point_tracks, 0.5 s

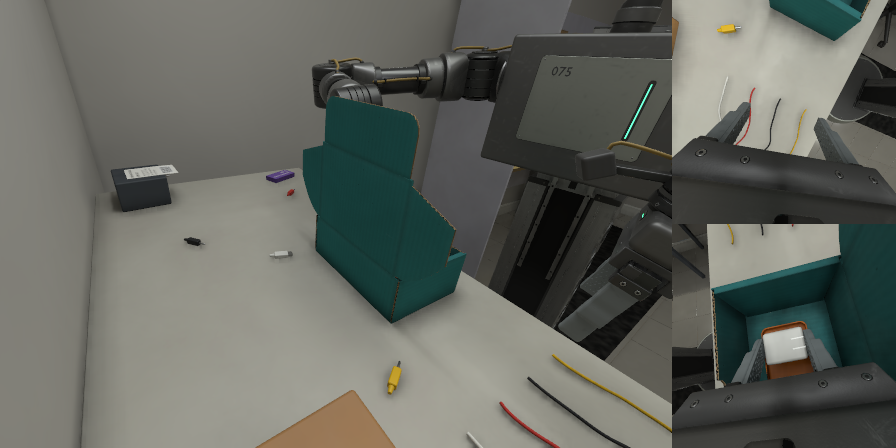R 114 56 554, 29 96 -6, -83 21 -52, 53. L 275 87 334, -23 76 61, 72 -28 63, 90. Base. Camera 1159, 6 -88 -47
0: (378.2, 191.0, 0.561)
1: (411.7, 248.6, 0.573)
2: (382.6, 259.3, 0.535)
10: (688.0, 218.4, 0.261)
11: (595.6, 282.5, 0.369)
12: (574.5, 328.0, 0.299)
base: (0.000, 0.000, 0.000)

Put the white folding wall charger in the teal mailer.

0: (377.3, 200.4, 0.570)
1: (408.4, 257.7, 0.579)
2: (383.5, 267.2, 0.546)
10: (688.2, 218.4, 0.261)
11: (595.7, 282.4, 0.369)
12: (574.7, 327.9, 0.300)
